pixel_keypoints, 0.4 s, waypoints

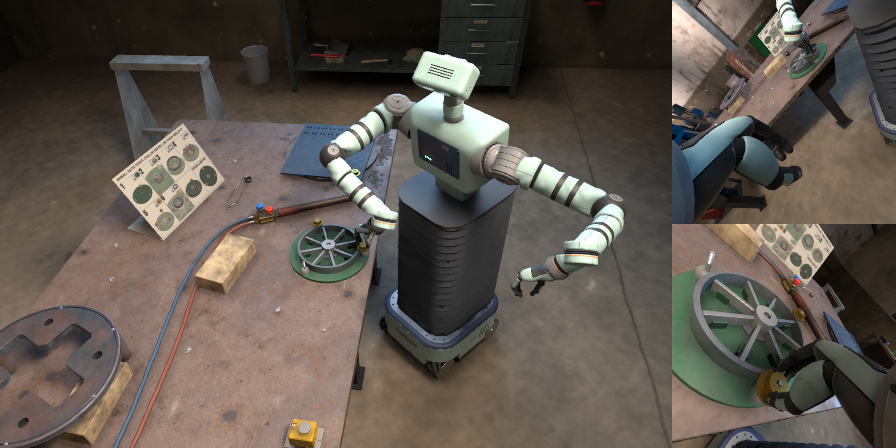R 100 75 1858, 7 74 67, -66 -47 59, 20, tips 11 23 104, 21 55 105, 5 55 105. L 526 188 1414, 7 74 67, 98 8 -19, 19, tips 13 -24 104, 18 -56 106, 3 -55 105. Base. Camera 1361, -7 -74 -67

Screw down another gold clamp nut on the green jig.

R525492501526533502527525499t506526490i498489497m499491496 L696555500697601499679598501t500501500m500500500 B500500500
